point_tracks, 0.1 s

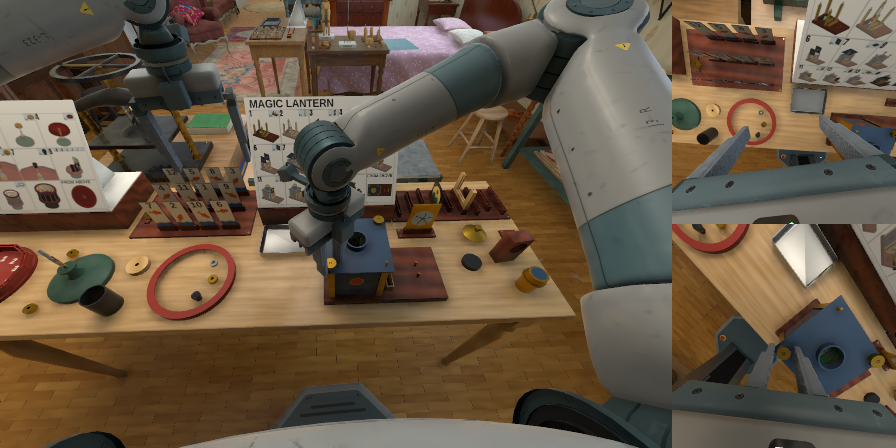R -12 81 510, 0 65 76, 72 -53 45, 34. L -258 -135 507, 0 65 76, 97 -20 16, 128. Base. Camera 608, 0 -65 -76
0: (328.0, 224.7, 0.418)
1: (319.7, 269.3, 0.498)
2: (338.5, 253.9, 0.522)
10: (184.0, 99.1, 0.416)
11: (247.7, 153.2, 0.519)
12: (173.4, 164.1, 0.496)
base: (0.000, 0.000, 0.000)

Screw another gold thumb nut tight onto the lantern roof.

0: (327.6, 224.6, 0.418)
1: (327.1, 272.7, 0.492)
2: (330.8, 250.6, 0.527)
10: (184.0, 99.2, 0.416)
11: (247.7, 153.3, 0.519)
12: (173.3, 164.1, 0.495)
